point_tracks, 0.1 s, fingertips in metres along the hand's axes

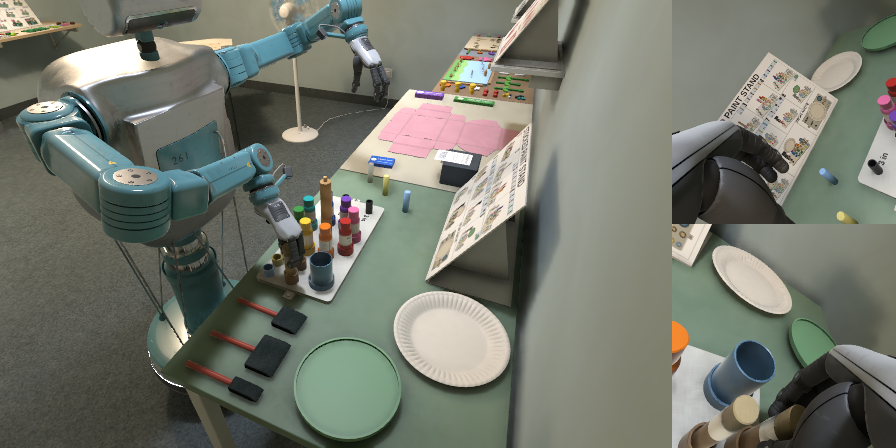R -103 73 848, 0 80 61, 59 49 -64, 21, tips 15 27 124, 21 63 125, 4 63 125. L 85 -367 1049, 1 80 61, -65 -45 61, 81, tips 15 4 124, 21 -92 125, 4 -93 125. Base. Camera 1419, -1 -79 -61
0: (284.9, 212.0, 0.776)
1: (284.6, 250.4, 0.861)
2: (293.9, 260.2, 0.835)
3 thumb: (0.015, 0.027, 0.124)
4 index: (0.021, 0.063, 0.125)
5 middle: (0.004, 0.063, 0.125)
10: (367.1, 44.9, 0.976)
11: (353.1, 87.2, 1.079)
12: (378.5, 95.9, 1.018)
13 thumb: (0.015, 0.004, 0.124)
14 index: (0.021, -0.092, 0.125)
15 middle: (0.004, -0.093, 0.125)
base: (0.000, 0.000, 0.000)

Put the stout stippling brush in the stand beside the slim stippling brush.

0: (284.3, 206.7, 0.767)
1: (283.7, 245.6, 0.854)
2: (293.9, 256.2, 0.826)
3 thumb: (0.015, 0.025, 0.124)
4 index: (0.021, 0.065, 0.125)
5 middle: (0.004, 0.065, 0.125)
10: (367.6, 51.4, 0.989)
11: (356.0, 93.3, 1.088)
12: (376.3, 100.8, 1.036)
13 thumb: (0.015, -0.003, 0.125)
14 index: (0.021, -0.080, 0.125)
15 middle: (0.004, -0.081, 0.125)
